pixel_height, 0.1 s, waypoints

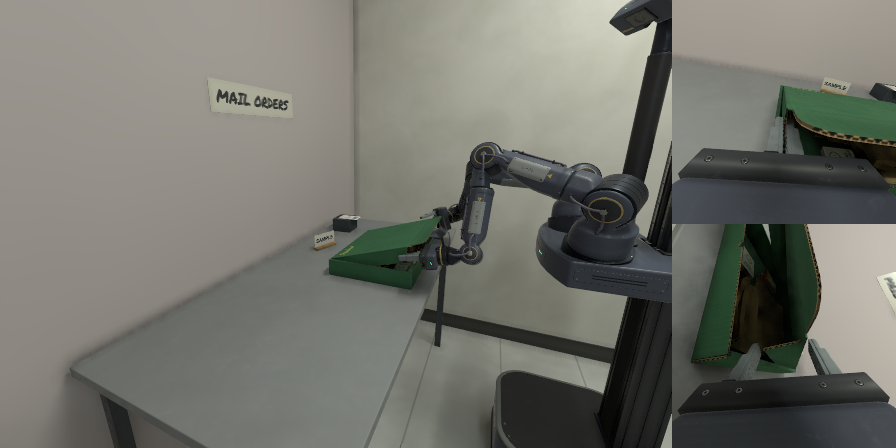R 408 399 1394, -92 20 -33, -26 -96 12, 69. L 226 407 1019, -88 20 43, 43 -6 90, 3. Base. Camera 520, -1 27 96, 100 2 0

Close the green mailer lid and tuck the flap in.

R423225120501501500500 L402256113500500499501 B501500500
